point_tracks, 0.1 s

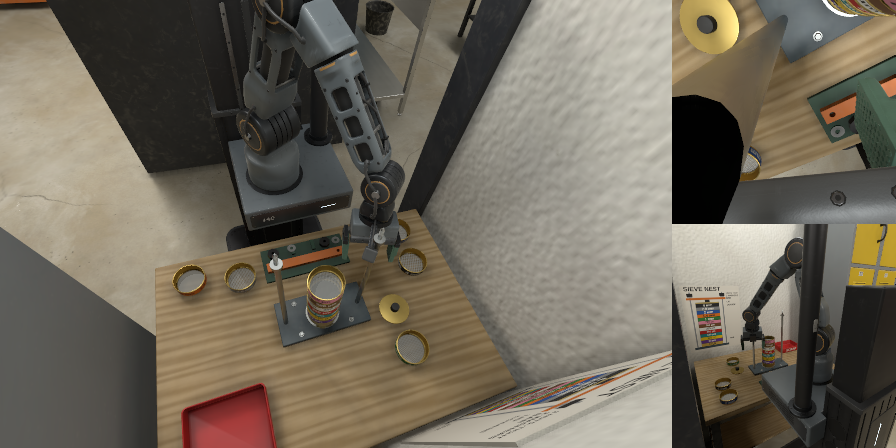R 73 63 719, -9 74 66, -100 -7 -6, 94. Base. Camera 807, 8 -57 -82
0: (375.9, 209.9, 0.640)
1: (391.4, 251.9, 0.723)
2: (342.0, 248.9, 0.716)
base: (0.000, 0.000, 0.000)

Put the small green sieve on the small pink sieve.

0: (395.6, 222.3, 0.665)
1: (408.0, 264.7, 0.741)
2: (360.0, 258.2, 0.741)
